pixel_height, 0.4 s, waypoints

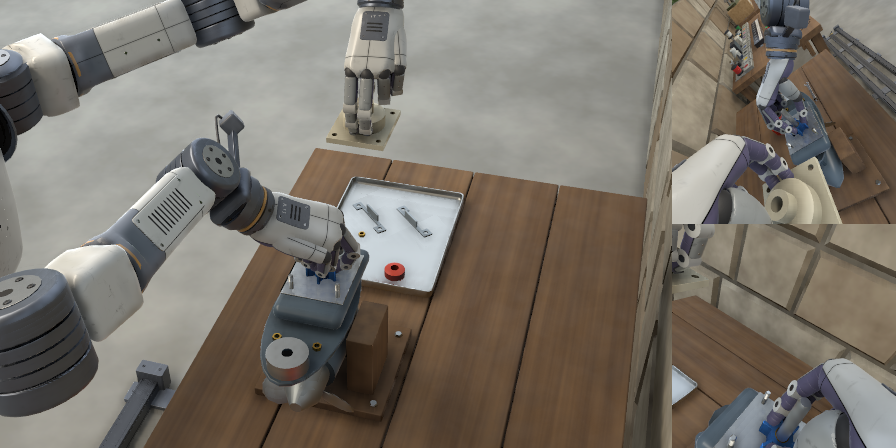R -36 790 928, 14 95 29, 99 -11 -10, 15, tips 15 29 125, 24 56 126, 6 62 126, -10 43 56, -22 42 51. L 19 690 1107, 0 100 0, 16 0 99, 51, tips 15 -13 124, 24 -78 125, 6 -79 125, -10 -43 56, -22 -42 51. Base. Camera 1012, -2 62 78, 100 3 0

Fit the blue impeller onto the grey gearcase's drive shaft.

R323258222500500500537t500477499i500527499m500524499r501497503l501498505 L363112323500500500485t500488499i500505500m500506499r500501500l500500500 B500500500
